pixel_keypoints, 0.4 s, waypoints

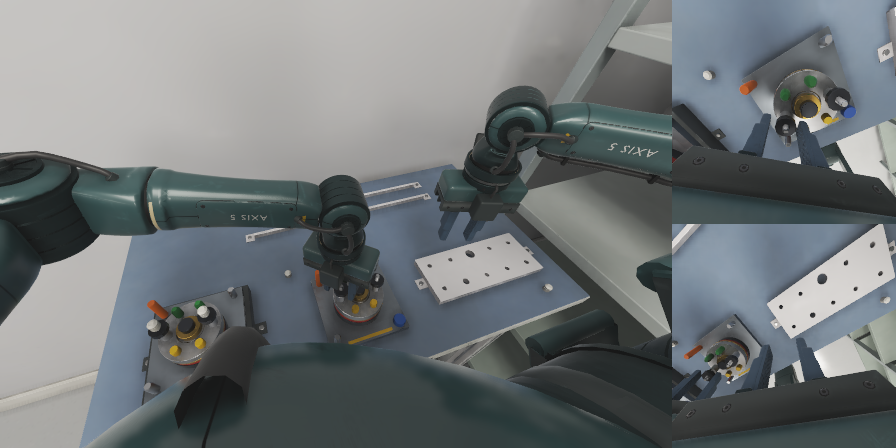R 215 15 472, 0 67 74, 100 3 -3, 35. L 8 117 487, 0 67 74, 91 30 -28, 37. Base. Camera 530, 0 -67 -74

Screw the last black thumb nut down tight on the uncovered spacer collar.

L504535500516585532489602467 B500500500
